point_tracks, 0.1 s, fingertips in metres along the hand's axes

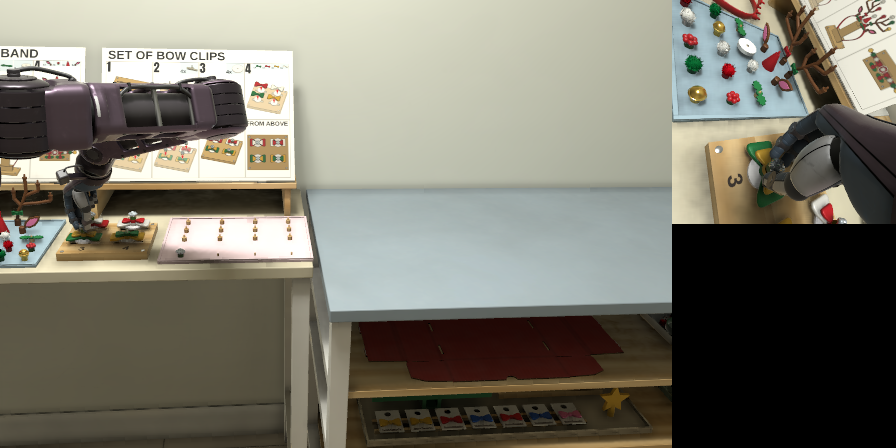R -497 0 1325, 2 93 36, -74 -23 63, 13, tips 14 24 105, 20 50 105, 5 50 107, -8 34 52, -18 34 47. Base. Camera 578, 3 -92 -38
0: (71.5, 164.3, 1.281)
1: (85.9, 225.2, 1.314)
2: (77.3, 221.3, 1.335)
3 thumb: (0.014, 0.024, 0.105)
4 index: (0.020, 0.050, 0.105)
5 middle: (0.005, 0.050, 0.107)
6 ring: (-0.008, 0.034, 0.052)
7 little: (-0.018, 0.034, 0.047)
base: (0.000, 0.000, 0.000)

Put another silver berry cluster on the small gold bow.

0: (71.8, 162.6, 1.279)
1: (87.2, 224.3, 1.309)
2: (75.8, 218.9, 1.337)
3 thumb: (0.013, 0.019, 0.105)
4 index: (0.020, 0.057, 0.105)
5 middle: (0.005, 0.059, 0.106)
